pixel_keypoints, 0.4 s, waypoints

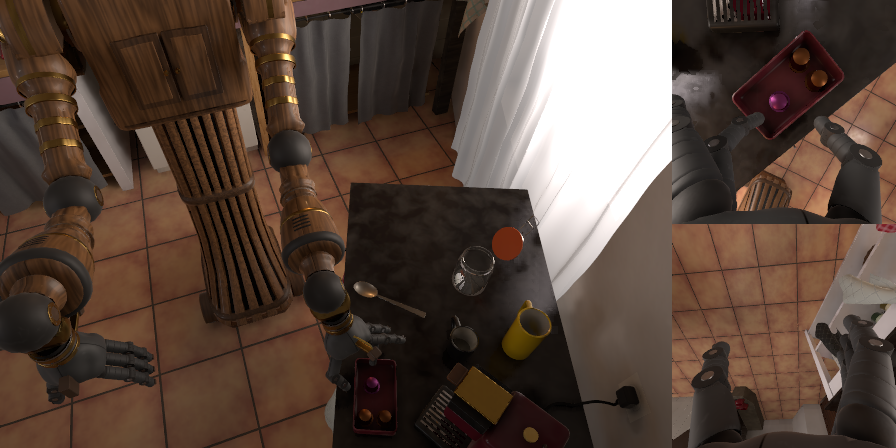R -395 269 757, 2 61 79, 95 -27 18, 126, tips 0 -75 145, 23 74 147, 0 74 147, -23 74 147. L 52 303 926, 31 78 55, -75 56 -36, 58, tips 0 45 145, 23 -103 129, 0 -31 147, -23 -102 129. Camera 1870, -2 -61 -79

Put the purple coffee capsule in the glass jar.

R234694500 L507668495524738492537703494t500483500i500500500m500505500
